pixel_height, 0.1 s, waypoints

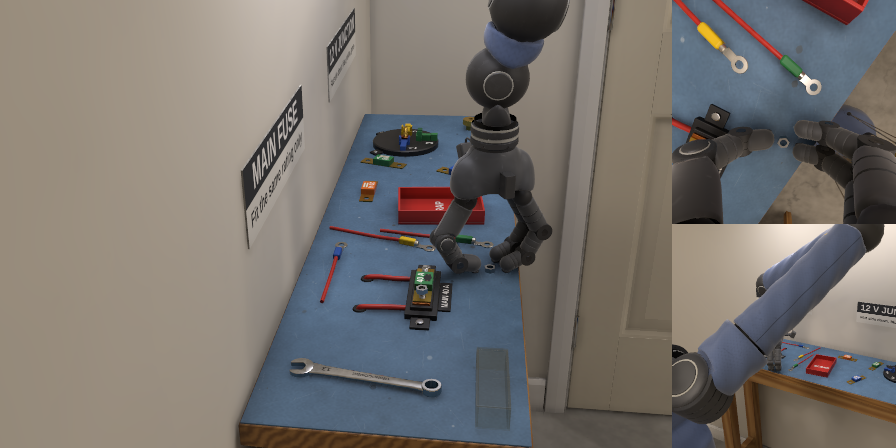R 188 547 970, 0 100 0, 96 0 28, 22, tips 0 -23 159, 15 21 160, -15 22 160. Camera 550, -1 44 90, 100 3 0

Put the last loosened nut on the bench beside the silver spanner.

R486264005500500500501t500499500i500500500m500500500
